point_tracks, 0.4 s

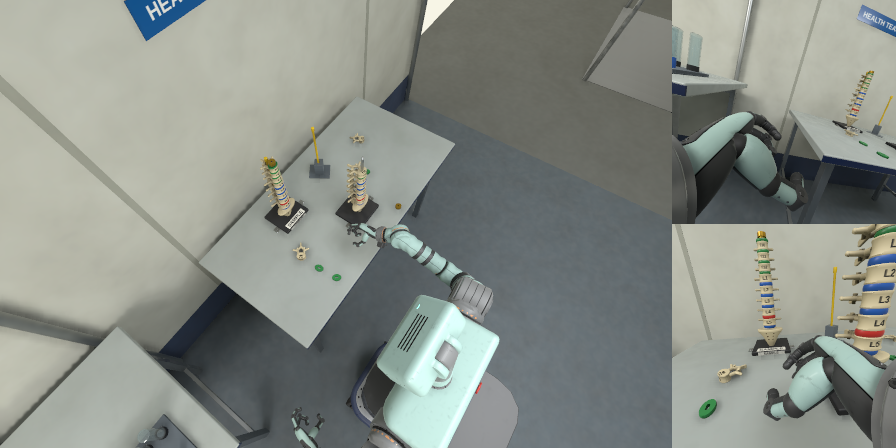R 60 59 1375, -72 53 44, -47 -84 25, 19, tips 13 17 96, 14 62 96, 5 36 59. L -87 619 1139, 21 -62 75, 94 34 1, 34, tips 13 -7 93, 13 -72 93, 5 -37 62. Base. Camera 2056, -4 -46 -89
0: (373.1, 221.8, 1.321)
1: (352.5, 242.1, 1.370)
2: (347.7, 233.6, 1.380)
3: (0.013, 0.017, 0.096)
4: (0.014, 0.062, 0.096)
5: (0.005, 0.036, 0.059)
10: (298.1, 450.1, 1.048)
11: (316.5, 412.4, 1.139)
12: (301.1, 406.9, 1.139)
13: (0.013, -0.007, 0.093)
14: (0.013, -0.072, 0.093)
15: (0.005, -0.037, 0.062)
base: (0.000, 0.000, 0.000)

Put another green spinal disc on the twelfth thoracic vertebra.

0: (345.4, 230.3, 1.354)
1: (337.8, 258.0, 1.393)
2: (326.1, 249.5, 1.408)
3: (0.011, 0.004, 0.098)
4: (0.013, 0.076, 0.099)
5: (0.005, 0.037, 0.062)
10: (298.1, 450.2, 1.048)
11: (316.5, 412.4, 1.139)
12: (301.1, 406.9, 1.139)
13: (0.014, -0.007, 0.093)
15: (0.005, -0.036, 0.062)
